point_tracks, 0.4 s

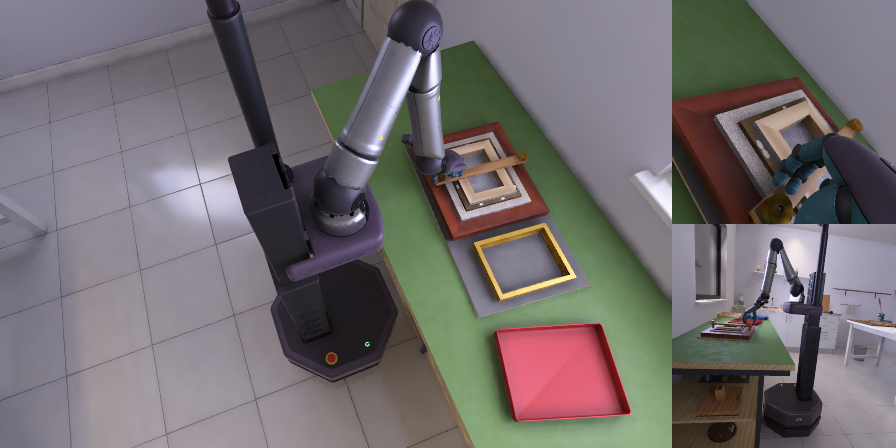R 318 -148 1256, 4 44 90, 75 -60 26, 35, tips 15 22 124, 24 71 125, 6 72 125, -10 41 64, -22 40 58. Base. Camera 1989, -4 -44 -90
0: (448.5, 150.4, 1.148)
1: (433.9, 179.2, 1.249)
2: (446.4, 168.8, 1.263)
3: (0.015, 0.022, 0.124)
4: (0.024, 0.071, 0.125)
5: (0.006, 0.072, 0.125)
6: (-0.010, 0.041, 0.064)
7: (-0.022, 0.040, 0.058)
base: (0.000, 0.000, 0.000)

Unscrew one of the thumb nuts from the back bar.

0: (447.5, 151.9, 1.148)
1: (430.4, 174.9, 1.257)
2: (448.7, 176.4, 1.252)
4: (0.024, 0.072, 0.125)
5: (0.006, 0.071, 0.125)
6: (-0.010, 0.041, 0.065)
7: (-0.021, 0.039, 0.060)
